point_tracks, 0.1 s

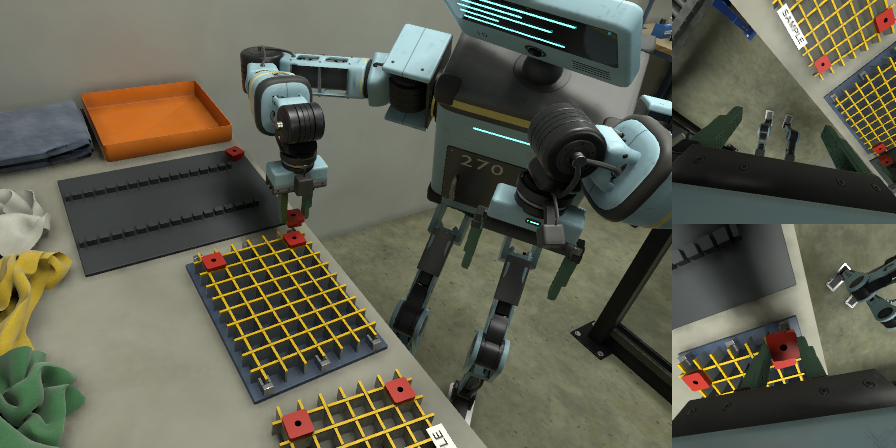R -86 -21 1071, -11 78 62, 90 -19 39, 37. L 243 69 728, -10 79 61, -90 -33 28, 110. Base. Camera 730, 10 -79 -61
0: (296.6, 163.3, 0.997)
1: (279.8, 215.5, 1.060)
2: (305.9, 210.5, 1.082)
10: (538.4, 202.8, 0.655)
11: (463.9, 256.3, 0.746)
12: (556.7, 289.8, 0.710)
base: (0.000, 0.000, 0.000)

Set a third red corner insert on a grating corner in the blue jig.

0: (308.9, 177.6, 0.962)
1: (292.8, 230.3, 1.027)
2: (314.7, 225.7, 1.046)
10: (538.7, 202.8, 0.655)
11: (464.1, 256.2, 0.746)
12: (556.9, 289.7, 0.710)
